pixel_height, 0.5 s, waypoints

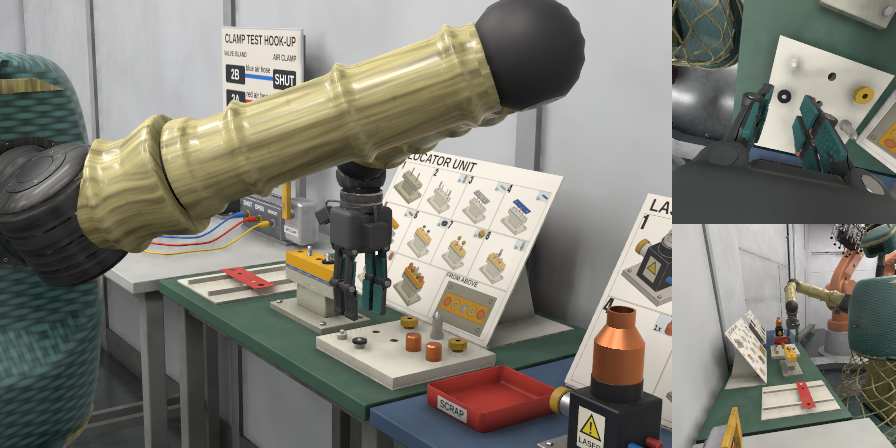R 38 428 1412, 0 100 0, 85 1 53, 37. Camera 520, 0 21 98, 100 0 0

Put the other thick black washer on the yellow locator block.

R359330047500500500500
